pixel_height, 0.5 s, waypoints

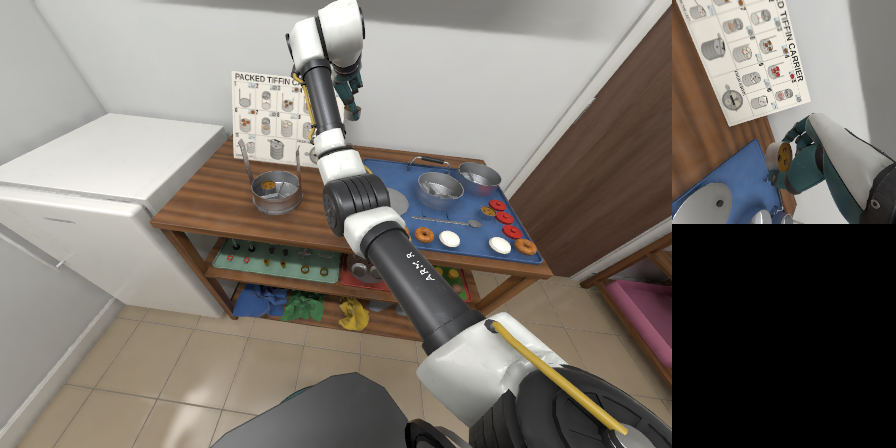R 56 238 642, 43 89 15, -28 -2 96, 27, tips 15 18 125, 15 75 126, 7 45 63, -10 43 56, -22 42 50. Base. Head -25 40. Camera 507, 4 74 68, 100 -6 0

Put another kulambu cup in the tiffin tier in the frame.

R297114253499480499485t501509499i501491499m500499500r500499501l500500500 B500500500
